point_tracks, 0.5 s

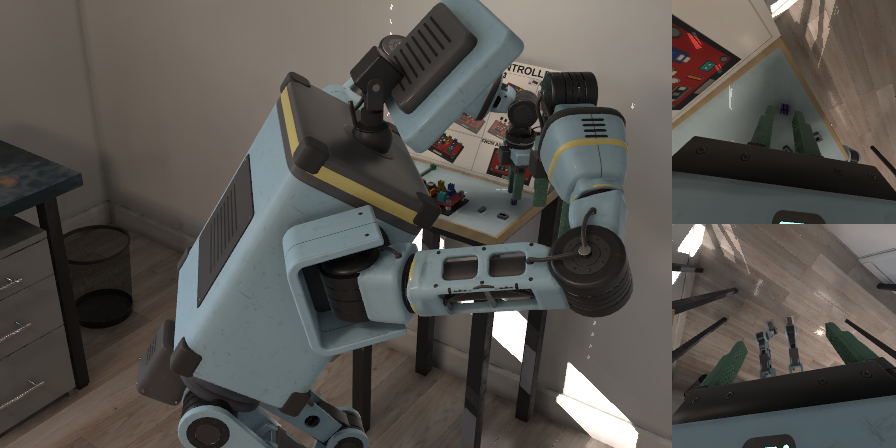R 352 -13 1381, 0 88 48, 12 48 -87, 110. L 425 -78 2013, 1 87 49, 10 48 -87, 26. Base. Camera 1757, 0 -88 -48
0: (560.5, 147.5, 1.323)
1: (538.0, 197.2, 1.437)
2: (565.6, 234.7, 1.324)
10: (518.8, 143.9, 1.955)
11: (516.5, 194.7, 1.993)
12: (511.0, 186.0, 2.033)
base: (0.000, 0.000, 0.000)

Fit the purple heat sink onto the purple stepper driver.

0: (560.5, 147.5, 1.323)
1: (538.1, 197.2, 1.438)
2: (565.6, 234.7, 1.324)
10: (517.7, 150.2, 1.964)
11: (514.1, 198.9, 2.010)
12: (511.0, 194.0, 2.033)
